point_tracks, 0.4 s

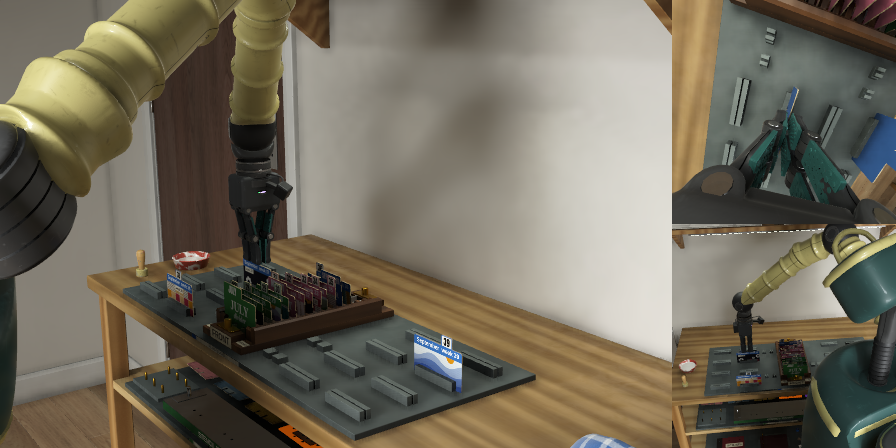R -146 52 1718, 2 97 24, -82 15 -55, 5. Camera 541, -2 -97 -24
0: (253.3, 187.3, 1.690)
1: (261.6, 250.3, 1.725)
2: (249.6, 252.5, 1.711)

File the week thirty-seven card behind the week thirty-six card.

0: (253.1, 181.4, 1.687)
1: (260.2, 244.8, 1.721)
2: (250.7, 246.6, 1.710)
